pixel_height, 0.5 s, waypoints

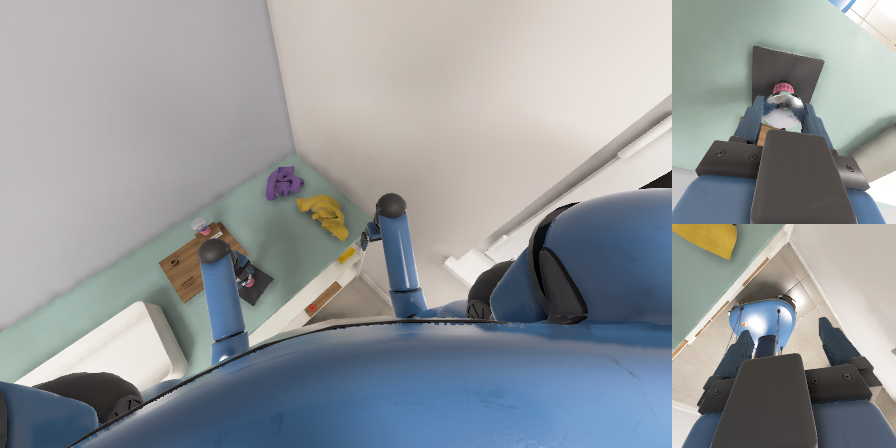R 146 732 344, 0 100 0, 97 0 24, 94. L -325 791 238, -1 100 -1, -51 -1 -86, 54. Base. Camera 889, 0 87 50, 100 0 0

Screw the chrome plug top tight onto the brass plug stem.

R377242157 L242276096501471500524 B500500500
